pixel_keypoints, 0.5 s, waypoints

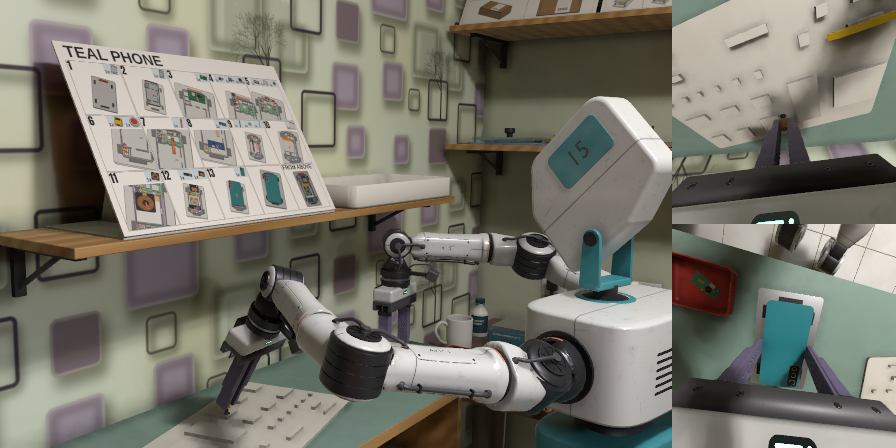R 130 299 1608, -1 99 12, -51 10 -85, 78. L -199 320 1316, -42 84 36, -52 10 -85, 12. Base. Camera 541, 1 -99 -13

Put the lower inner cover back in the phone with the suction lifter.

R558619500565690498548704503 L417685501389762505395757497
